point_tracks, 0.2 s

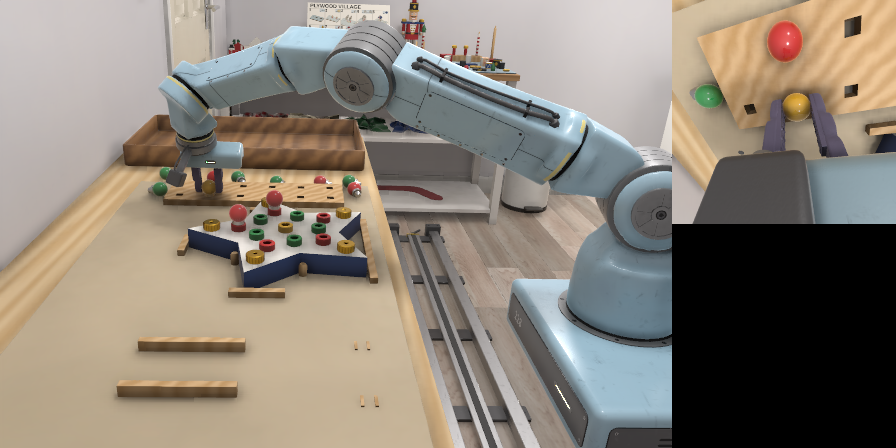R -247 -72 1127, -5 74 67, 100 3 3, 25. Base. Camera 1181, 3 -92 -38
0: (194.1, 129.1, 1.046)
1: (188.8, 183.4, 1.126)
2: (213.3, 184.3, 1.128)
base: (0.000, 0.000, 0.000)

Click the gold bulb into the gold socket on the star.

0: (193.7, 122.4, 1.042)
1: (195.2, 177.6, 1.123)
2: (206.4, 178.0, 1.123)
